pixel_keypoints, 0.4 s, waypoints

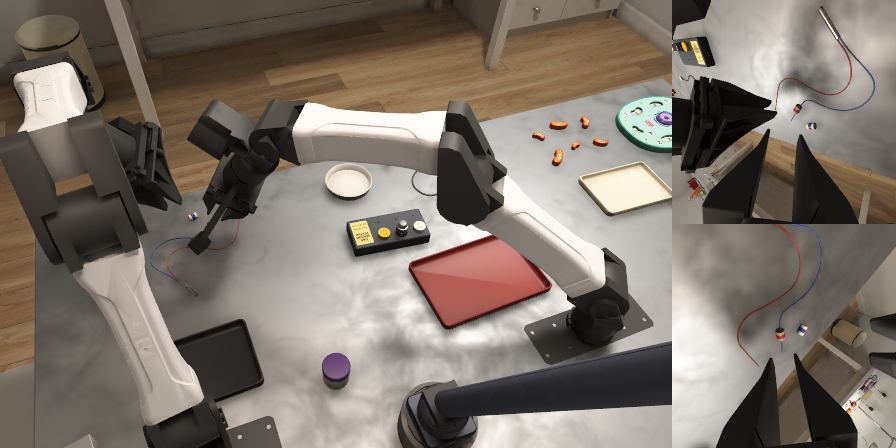R -199 -18 870, -42 20 89, -85 -42 -31, 22. L -264 -34 817, 53 32 78, -85 27 46, 30. Camera 719, 1 -64 -77

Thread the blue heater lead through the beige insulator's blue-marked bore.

R400446474395483478371467478 L266420500
